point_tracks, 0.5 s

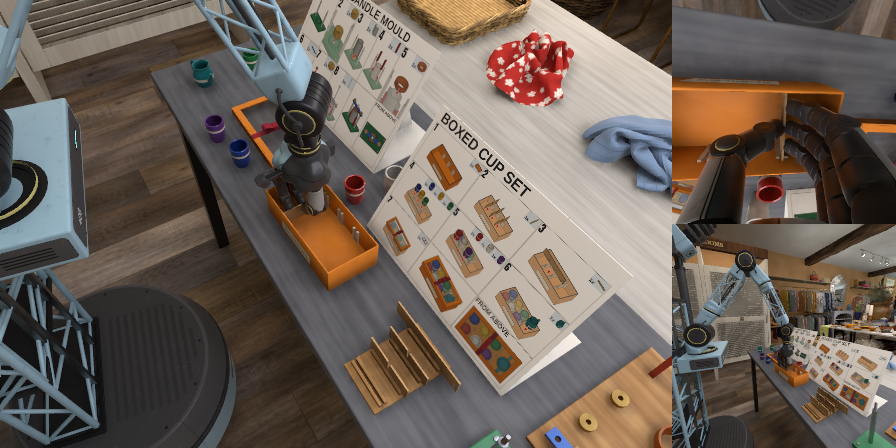R -67 -46 1057, -6 53 84, -54 -73 42, 0, tips 0 -11 175, 30 9 178, 0 9 178, -30 9 177. Base. Camera 863, 0 -61 -80
0: (303.0, 164.7, 0.955)
1: (305.3, 204.3, 1.053)
2: (300.3, 197.5, 1.061)
3: (0.000, -0.011, 0.175)
4: (0.030, 0.009, 0.178)
5: (0.000, 0.009, 0.178)
6: (-0.030, 0.009, 0.177)
base: (0.000, 0.000, 0.000)

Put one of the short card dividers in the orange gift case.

0: (303.3, 167.2, 0.960)
1: (305.7, 206.4, 1.058)
2: (300.7, 199.5, 1.066)
3: (0.000, -0.012, 0.175)
4: (0.030, 0.010, 0.178)
5: (0.000, 0.010, 0.178)
6: (-0.030, 0.010, 0.177)
